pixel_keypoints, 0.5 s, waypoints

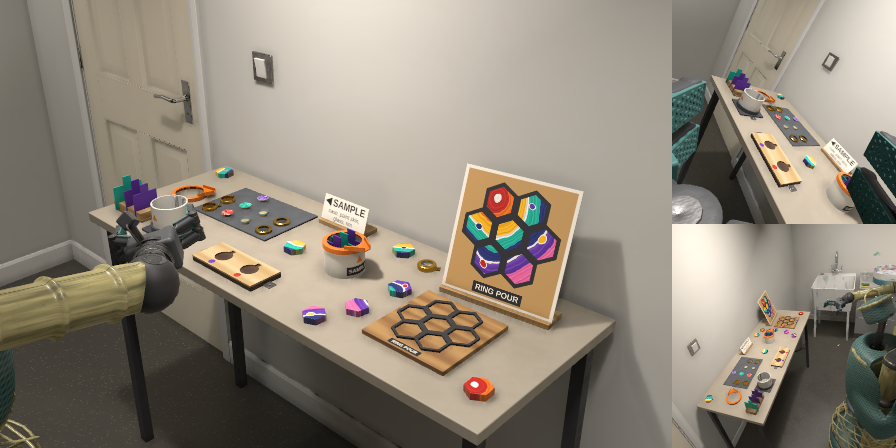R -310 5 1350, -15 -36 92, 96 -28 5, 112. Base. Camera 910, -2 -90 -43

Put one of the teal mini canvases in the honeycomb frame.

R319542500 B500500681
